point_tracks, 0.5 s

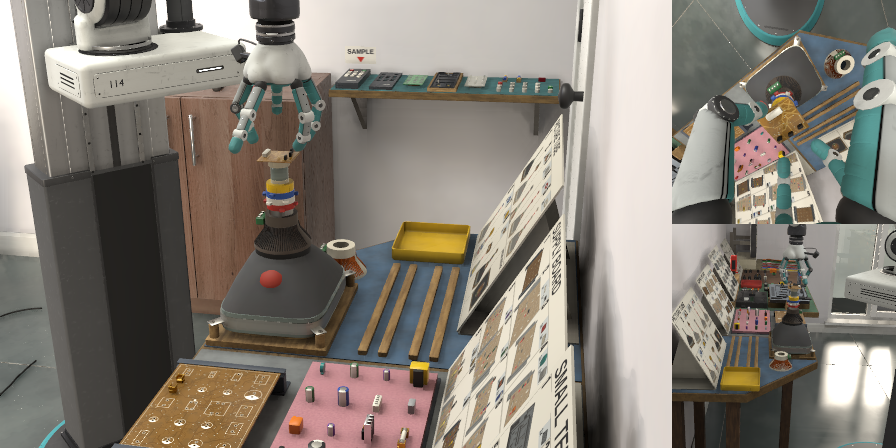R -88 -139 1428, 2 93 37, 98 6 -21, 72, tips 0 -44 147, 113 -37 129, 26 36 147, -26 36 147, -113 -37 129. Base. Camera 710, -2 -93 -37
0: (275.8, 59.5, 1.384)
1: (251.3, 134.0, 1.438)
2: (307.4, 136.3, 1.419)
3: (0.000, -0.044, 0.147)
4: (0.113, -0.037, 0.129)
5: (0.026, 0.036, 0.147)
6: (-0.026, 0.036, 0.147)
7: (-0.113, -0.037, 0.129)
base: (0.000, 0.000, 0.000)

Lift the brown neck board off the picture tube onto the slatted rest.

0: (275.5, 76.5, 1.395)
1: (255.5, 150.0, 1.447)
2: (302.7, 152.1, 1.431)
3: (0.000, -0.035, 0.147)
4: (0.113, -0.036, 0.129)
5: (0.021, 0.028, 0.147)
6: (-0.021, 0.028, 0.147)
7: (-0.113, -0.036, 0.129)
